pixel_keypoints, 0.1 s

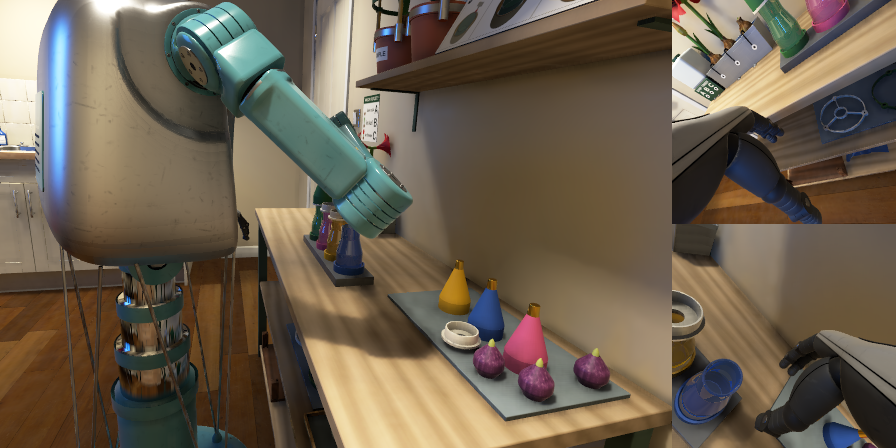R 80 -12 899, -5 97 24, 90 -6 42, 66, tips 15 6 125, 21 87 126, 4 87 125. L -339 47 1207, -5 97 24, -77 11 -63, 96, tips 15 12 123, 21 -106 124, 4 -106 125. Base. Camera 368, 5 -97 -24

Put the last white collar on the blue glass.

R550427445526507450563506444t500499500i500500500m500500500 L393465500
